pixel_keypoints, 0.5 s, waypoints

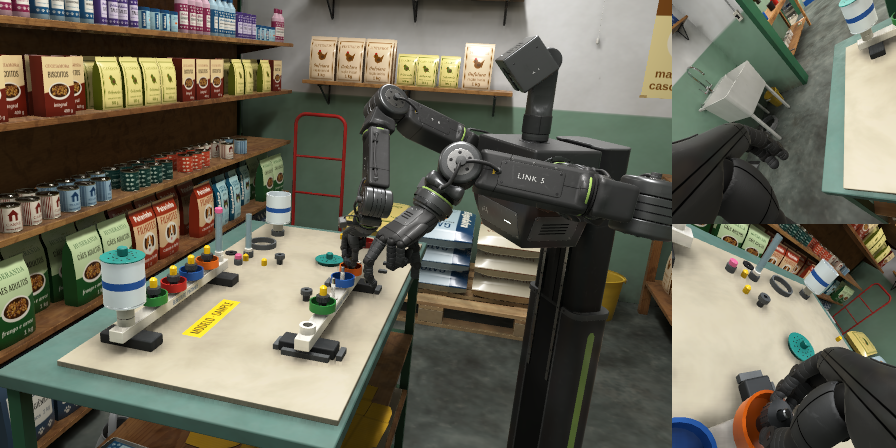R 37 93 1482, -5 96 27, -35 -27 90, 19, tips 13 21 104, 20 52 105, 4 53 105, -8 34 48, -18 34 43. L 92 82 940, -5 96 28, 90 -7 42, 69, tips 13 2 105, 20 -80 105, 5 -80 105, -8 -33 55, -18 -33 50. Base. Camera 598, 5 -96 -28

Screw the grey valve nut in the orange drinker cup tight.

R517484499514554503514549495t500514496i499495499m501491497r500501499l500501499 L562466501578569500532578502t500499500i500500500m500500500r500499499l500500500 B500500500
